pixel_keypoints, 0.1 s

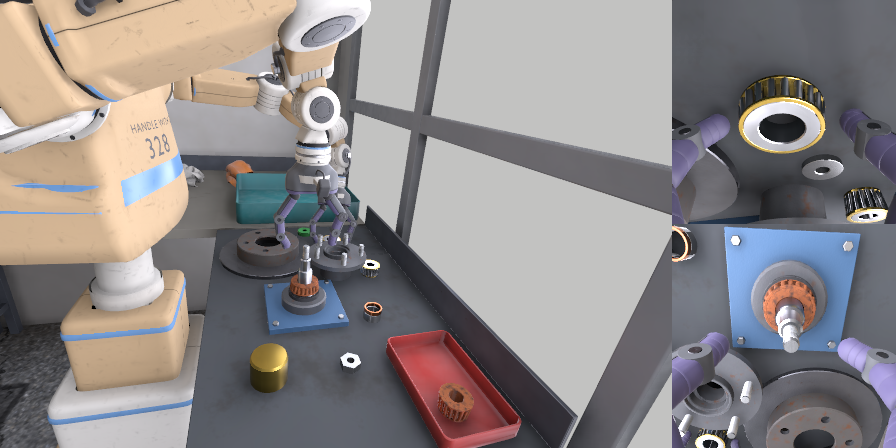R -49 30 640, -7 92 38, -96 4 -26, 71, tips 0 -44 146, 0 44 147. L -11 44 969, -5 100 4, 100 5 7, 72, tips 0 45 146, 0 -44 146. Base. Camera 427, 8 -92 -38

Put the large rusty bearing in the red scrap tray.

R472453520494540519444544517t500499500i500501500 L497459500510523500481521500t500500500i500500500 B500500500
